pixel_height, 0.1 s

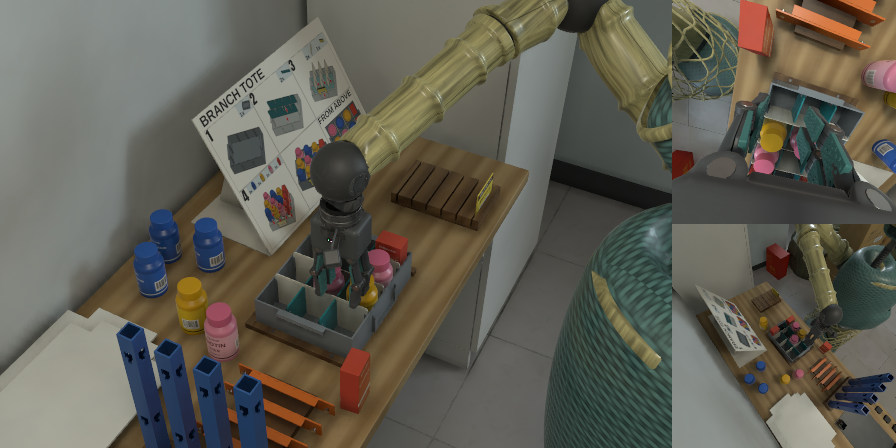R 0 1035 998, 1 100 -1, -89 1 46, 48. Base. Camera 1187, -1 67 74, 100 1 0

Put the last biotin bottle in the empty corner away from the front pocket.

R340285151500500500500 B508500540
